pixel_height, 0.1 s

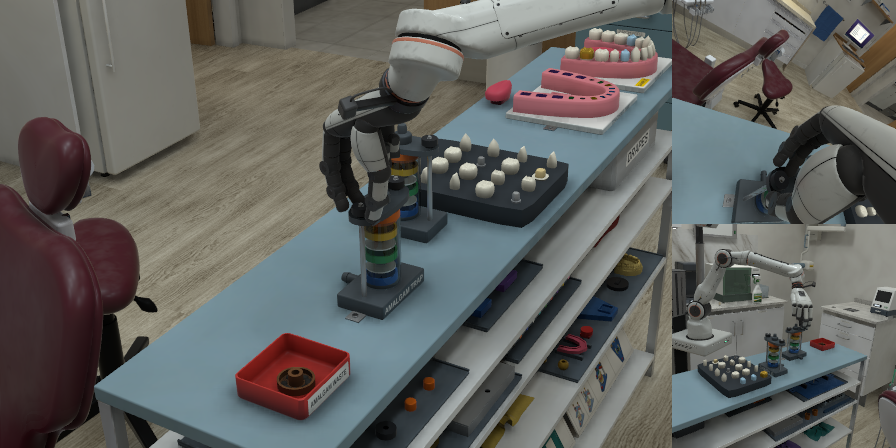R 7 625 1262, 1 100 0, -55 0 83, 34, tips 21 40 177, 33 97 179, 9 92 177, -14 58 91, -31 56 81. Base. Camera 802, -2 46 89, 100 5 0

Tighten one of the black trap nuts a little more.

R360202177499462501499t500500500i501496499m500502501r500500502l501500503
